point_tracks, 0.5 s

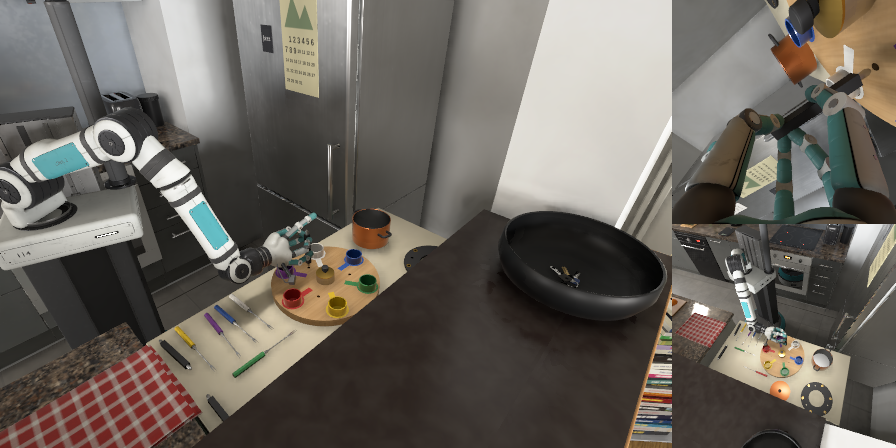R -97 45 1136, 69 -30 66, -72 -37 58, 9, tips 0 -13 146, 51 -16 153, 7 10 145, -7 10 145, -90 -29 145. Base. Camera 809, 0 -83 -55
0: (273.2, 251.0, 1.057)
1: (307.2, 239.4, 1.127)
2: (300.9, 235.7, 1.144)
3: (0.000, -0.013, 0.146)
4: (0.051, -0.016, 0.153)
5: (0.007, 0.010, 0.145)
6: (-0.007, 0.010, 0.145)
7: (-0.090, -0.029, 0.145)
base: (0.000, 0.000, 0.000)

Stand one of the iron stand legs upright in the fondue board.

0: (273.4, 253.4, 1.060)
1: (306.2, 241.0, 1.134)
2: (301.9, 238.5, 1.145)
3: (0.000, 0.010, 0.131)
4: (0.050, -0.016, 0.153)
5: (0.001, -0.008, 0.133)
6: (-0.003, -0.009, 0.134)
7: (-0.090, -0.030, 0.145)
